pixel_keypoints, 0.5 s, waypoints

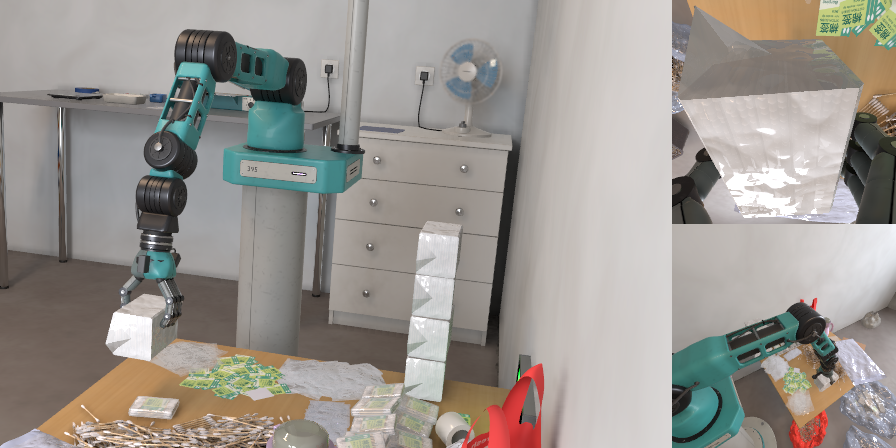R -350 172 1382, -12 99 1, 97 12 -19, 70, tips 0 -45 122, 19 39 123, 0 39 123, -19 40 123. Camera 647, 7 -97 -22

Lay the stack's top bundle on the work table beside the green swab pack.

R295597506270687504306696506t500519499i500488499m500488499r500488499
